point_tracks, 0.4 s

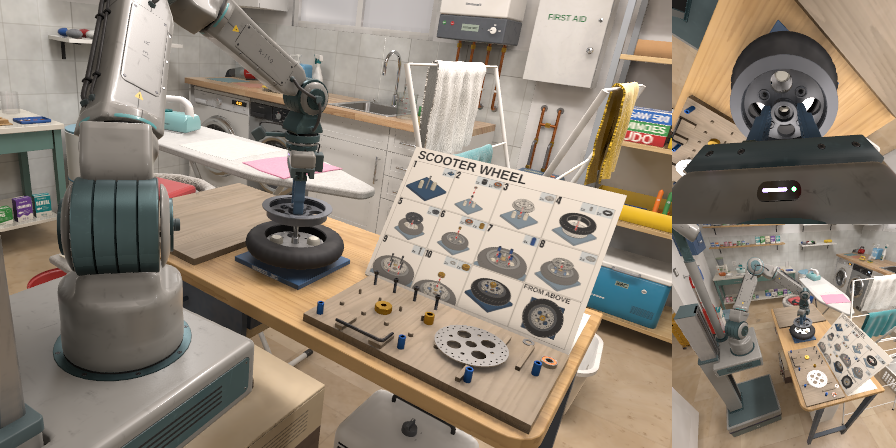R -81 -40 1065, -10 93 35, -15 -36 92, 37. Base. Camera 482, 10 -93 -35
0: (300.6, 147.5, 1.022)
1: (297.4, 208.3, 1.039)
2: (295.3, 199.5, 1.091)
base: (0.000, 0.000, 0.000)

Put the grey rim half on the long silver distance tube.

0: (299.6, 166.1, 1.036)
1: (296.1, 225.0, 1.056)
2: (294.6, 217.2, 1.099)
